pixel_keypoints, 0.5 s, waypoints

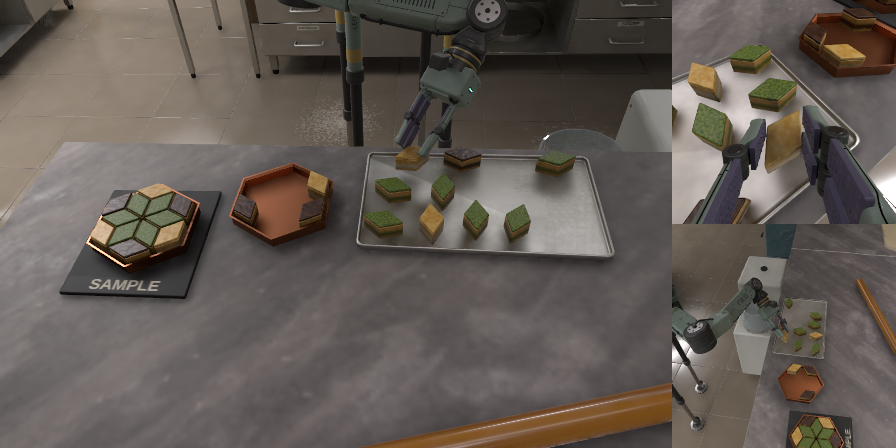R 142 -145 977, -49 87 7, -73 -45 51, 33. Camera 1541, -7 -69 -72

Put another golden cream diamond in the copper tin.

R572292429540391437521373439
